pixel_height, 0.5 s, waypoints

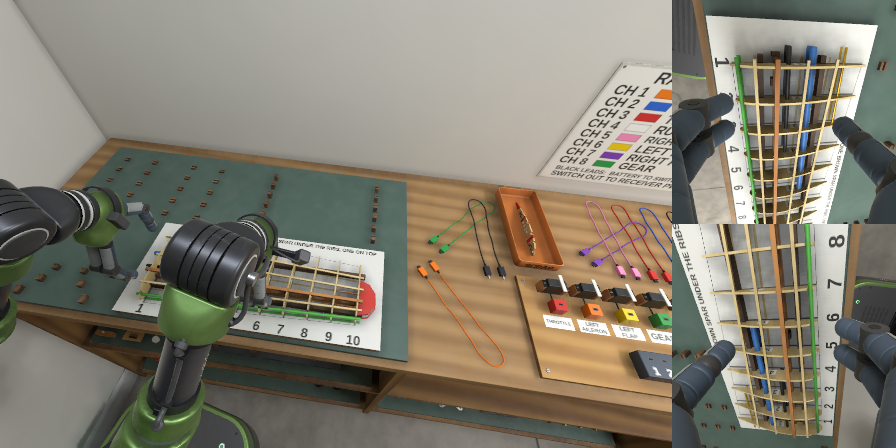R -105 487 267, 1 99 15, -14 15 -98, 79, tips 0 -49 146, 12 48 147, -12 48 146. L -352 487 314, 0 99 16, 19 -16 97, 78, tips 0 48 145, 12 -47 147, -12 -47 147. Base. Camera 650, 3 79 62, 100 -4 0

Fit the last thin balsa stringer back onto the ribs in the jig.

done
